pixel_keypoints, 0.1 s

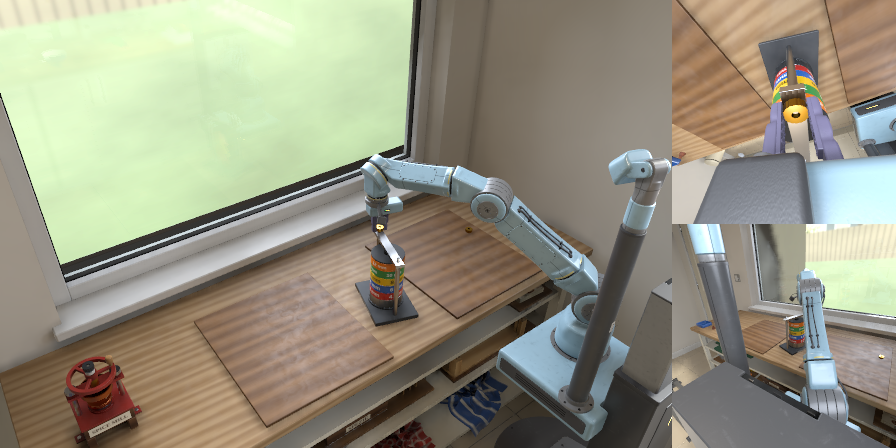R 122 10 1772, 1 83 56, 95 -18 25, 23. Base. Camera 1241, -1 -83 -56

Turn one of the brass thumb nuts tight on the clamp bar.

R540452502535502506542503498 B500500500
